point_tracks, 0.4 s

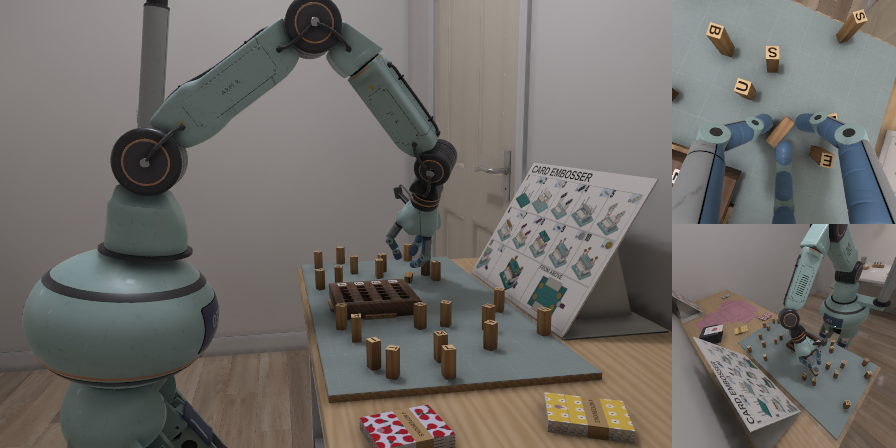R 165 71 1215, -13 77 63, 99 13 4, 28, tips 0 -22 147, 19 12 147, -19 11 146. Base. Camera 364, -3 -98 -18
0: (419.7, 213.2, 1.139)
1: (397.2, 253.0, 1.214)
2: (418.2, 255.7, 1.216)
3: (0.000, -0.022, 0.147)
4: (0.019, 0.012, 0.147)
5: (-0.019, 0.011, 0.146)
base: (0.000, 0.000, 0.000)

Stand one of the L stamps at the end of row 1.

0: (414.6, 220.3, 1.119)
1: (399.9, 248.9, 1.221)
2: (415.0, 262.2, 1.197)
4: (0.019, 0.011, 0.147)
